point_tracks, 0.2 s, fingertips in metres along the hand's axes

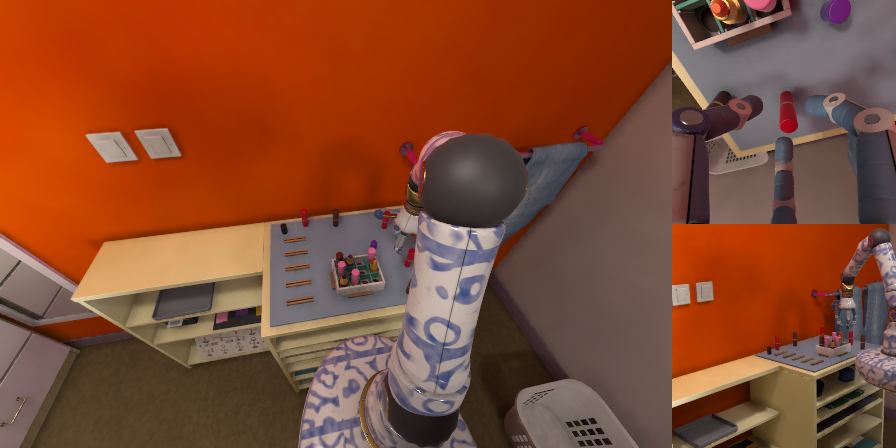R 207 60 748, 1 67 74, 60 -60 53, 43, tips 0 -29 147, 25 15 146, -25 15 147. Base. Camera 1551, 0 -68 -73
0: (412.1, 215.1, 0.659)
1: (398.6, 249.5, 0.732)
2: (408.1, 236.2, 0.765)
3 thumb: (0.000, -0.029, 0.147)
4 index: (0.025, 0.015, 0.146)
5 middle: (-0.025, 0.015, 0.147)
base: (0.000, 0.000, 0.000)

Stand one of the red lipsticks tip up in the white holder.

0: (421.9, 216.2, 0.668)
1: (407.8, 250.7, 0.738)
2: (416.2, 237.5, 0.773)
3 thumb: (0.000, -0.030, 0.147)
4 index: (0.025, 0.014, 0.146)
5 middle: (-0.026, 0.015, 0.147)
